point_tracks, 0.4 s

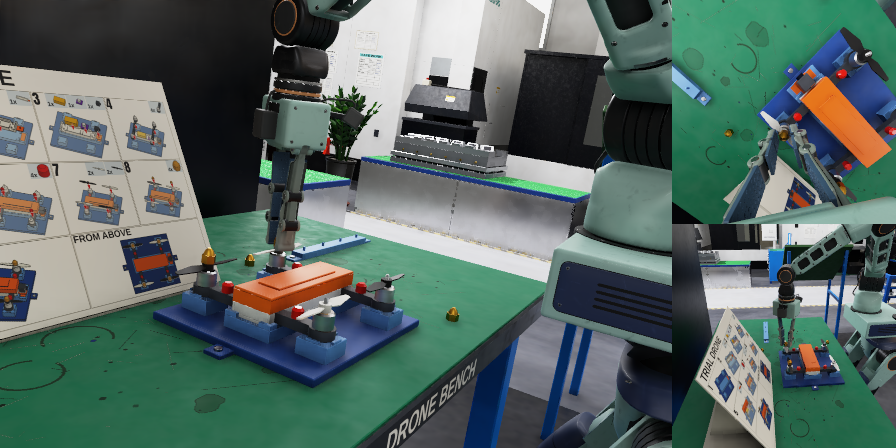R -76 12 853, -13 97 22, 46 26 -85, 22. Base. Camera 287, 13 -97 -21
0: (290.0, 145.1, 0.827)
1: (274.4, 227.5, 0.871)
2: (286.0, 235.6, 0.836)
base: (0.000, 0.000, 0.000)

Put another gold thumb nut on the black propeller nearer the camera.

0: (292.6, 119.0, 0.821)
1: (276.1, 203.2, 0.865)
2: (288.9, 210.4, 0.830)
